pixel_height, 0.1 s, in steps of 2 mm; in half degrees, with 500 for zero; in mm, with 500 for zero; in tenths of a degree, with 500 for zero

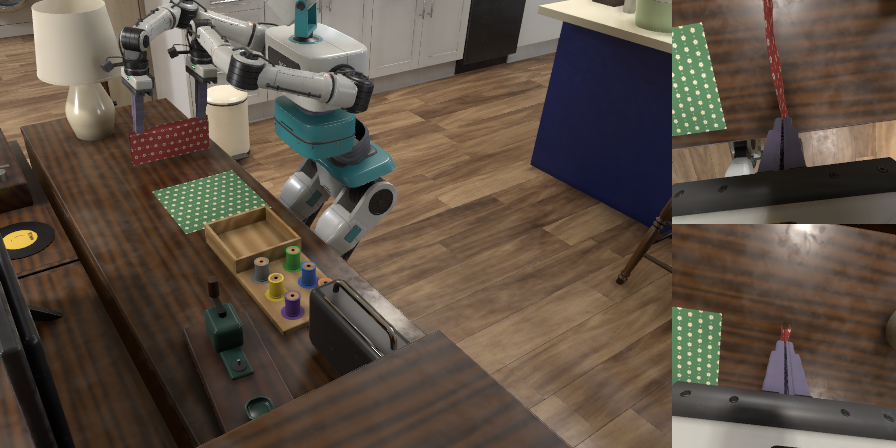R -557 780 1660, -9 99 -6, -55 0 83, 2. L -395 780 1769, -9 99 -6, -56 0 83, 2. Base. Camera 1659, 2 55 83, 100 -3 0

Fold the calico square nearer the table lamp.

R138127439500500500498 L200114439500500500498 B500500500
